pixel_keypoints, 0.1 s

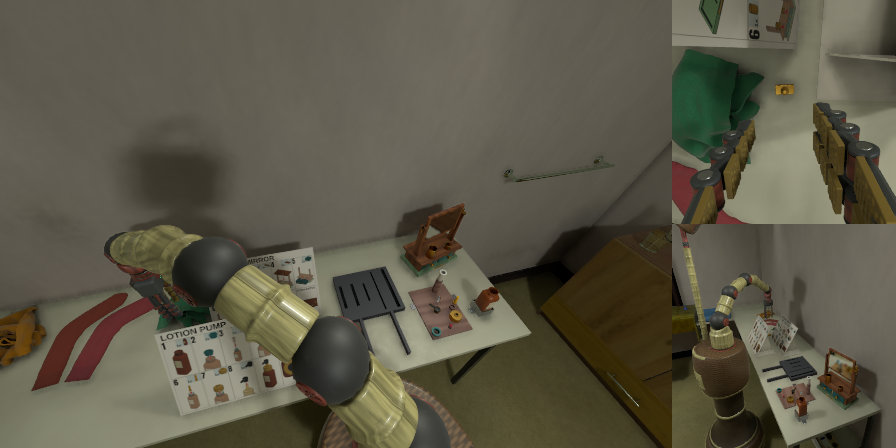R -529 264 847, 1 73 68, 32 64 -70, 51. Base. Head -33 43. Camera 1015, 1 -73 -68

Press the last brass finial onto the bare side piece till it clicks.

R325603544343619539341647541 B500500500
